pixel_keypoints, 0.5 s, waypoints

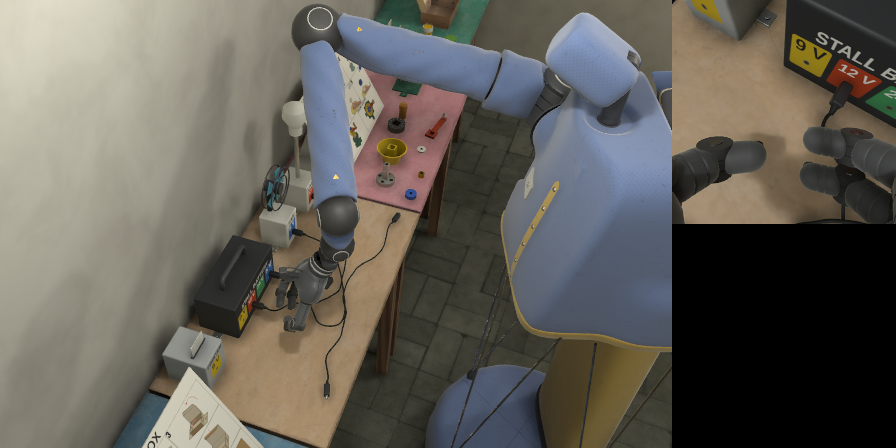R -121 215 1755, -47 65 60, -14 -72 68, 26, tips 0 -25 159, 15 24 160, -15 24 160. Base. Camera 1501, 0 -69 -73

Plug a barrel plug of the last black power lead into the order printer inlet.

R492612488481684474466663473t500500500i500500500m500500500
